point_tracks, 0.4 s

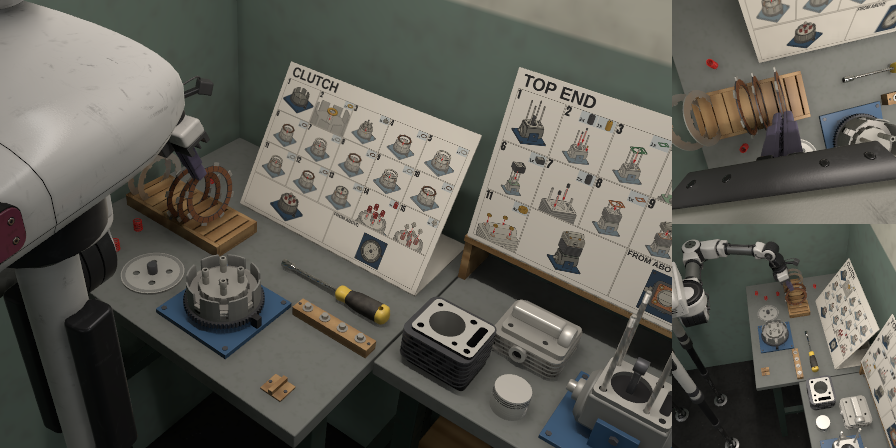R -247 -94 1269, 26 65 71, 78 30 -55, 2. Base. Camera 1643, 6 -80 -59
0: (166.8, 119.3, 1.183)
1: (191.7, 168.5, 1.275)
2: (200.1, 171.7, 1.263)
base: (0.000, 0.000, 0.000)

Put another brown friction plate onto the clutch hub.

0: (147.4, 119.6, 1.192)
1: (188.8, 177.4, 1.239)
2: (194.3, 175.5, 1.223)
